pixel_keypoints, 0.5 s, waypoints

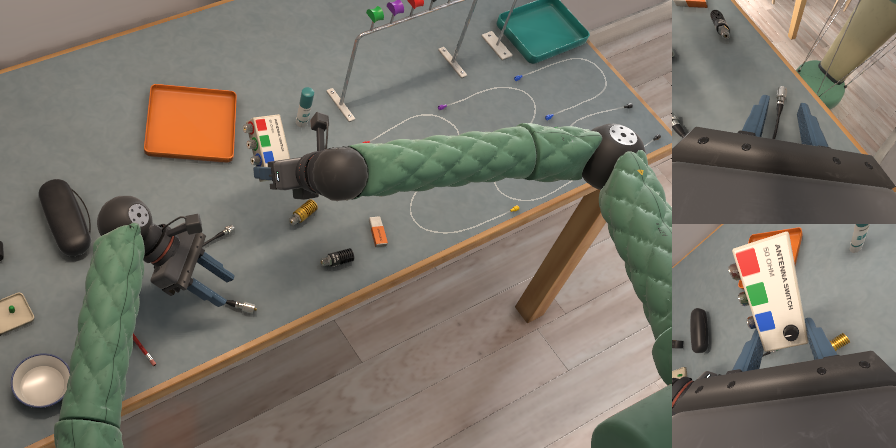R -106 -94 1810, -54 -7 84, 83 -16 53, 55. L -196 110 1767, 70 54 47, -22 79 -57, 40. Camera 2396, 16 -55 -82

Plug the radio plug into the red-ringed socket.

R512411509453417503480398502 L334542504383618504393575504
